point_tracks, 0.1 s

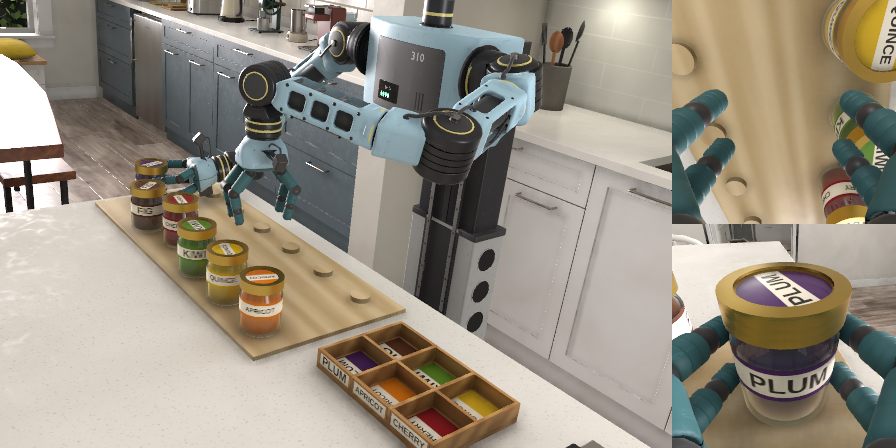R -392 -88 1479, -89 25 -38, -45 -38 81, 59, tips 18 -37 131, 19 38 131, -19 37 131, -19 -37 131. L -131 -22 1178, -8 92 38, -90 10 -43, 70, tips 19 43 131, 19 -43 131, -19 -43 131, -19 43 131. Base. Camera 576, 9 -92 -38
0: (207.1, 170.4, 1.524)
1: (157.9, 188.7, 1.447)
2: (149.5, 176.5, 1.510)
3: (0.018, -0.037, 0.131)
4: (0.019, 0.038, 0.131)
5: (-0.019, 0.037, 0.131)
6: (-0.019, -0.037, 0.131)
10: (261.8, 142.7, 1.132)
11: (233.7, 212.3, 1.159)
12: (283.1, 207.7, 1.197)
13: (0.019, 0.043, 0.131)
14: (0.019, -0.043, 0.131)
15: (-0.019, -0.043, 0.131)
16: (-0.019, 0.043, 0.131)
base: (0.000, 0.000, 0.000)

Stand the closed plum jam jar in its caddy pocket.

0: (232.7, 172.2, 1.525)
1: (186.4, 190.3, 1.447)
2: (176.3, 180.5, 1.497)
3: (0.019, -0.017, 0.127)
4: (0.019, 0.005, 0.122)
5: (-0.019, 0.004, 0.122)
6: (-0.019, -0.005, 0.122)
10: (260.1, 138.6, 1.144)
11: (232.4, 207.5, 1.171)
12: (281.2, 203.2, 1.209)
15: (-0.019, -0.044, 0.131)
16: (-0.019, 0.044, 0.131)
